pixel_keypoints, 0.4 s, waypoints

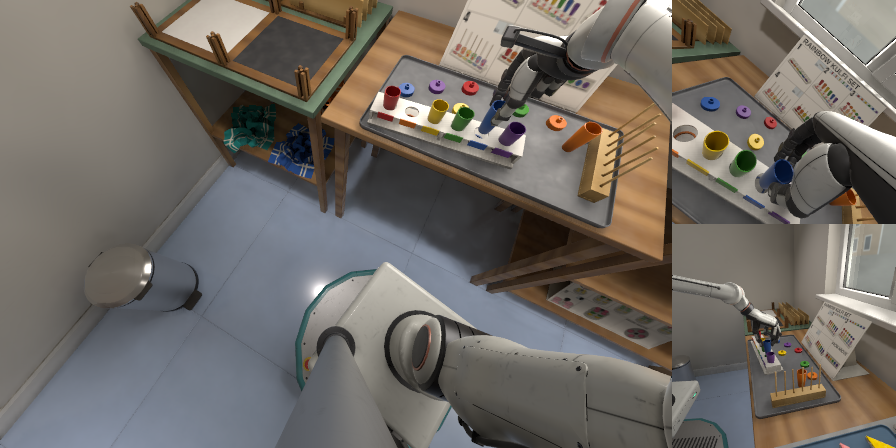R 377 -263 563, 1 36 93, 38 -86 33, 30, tips 22 40 176, 34 92 178, 8 91 178, -14 61 79, -31 60 72. Base. Camera 550, 0 -37 -93

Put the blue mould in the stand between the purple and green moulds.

R689275563652352556655336546t501509498i499496499m500494498r499500500l501500500 B499501500
